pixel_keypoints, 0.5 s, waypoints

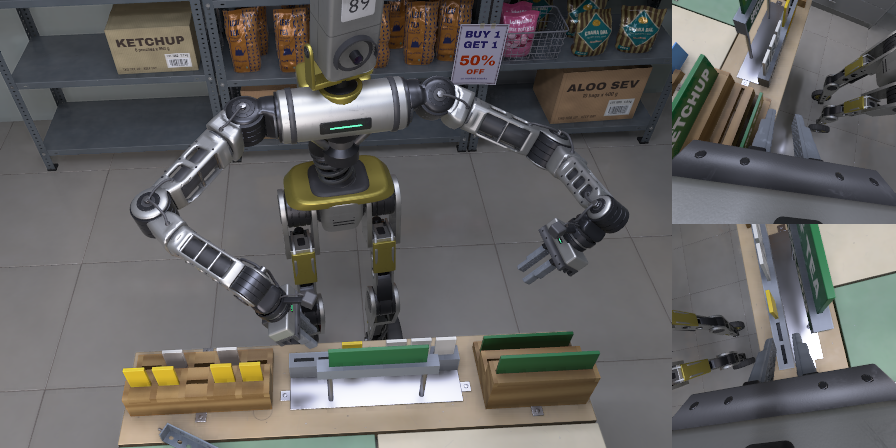R -54 236 1343, 51 57 64, 4 73 -68, 24. L 412 105 1375, -62 60 51, -15 -73 67, 24. Base. Camera 1322, -2 -68 -74

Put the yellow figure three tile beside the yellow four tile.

R352654480392679481390707481 B500500500
